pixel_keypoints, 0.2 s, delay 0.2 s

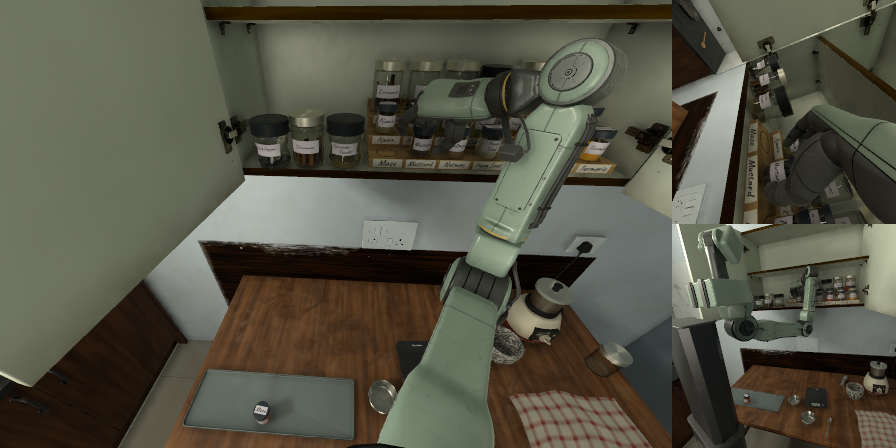R 186 -186 544, -3 20 98, -86 -51 8, 43, tips 19 13 149, 19 99 150, 8 52 89, -13 48 80. Base. Head 24 38. Camera 1004, 0 -79 -62

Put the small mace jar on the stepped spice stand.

R589381480579433486554411483t500500500i500500500m500500500r500500499 B500500500
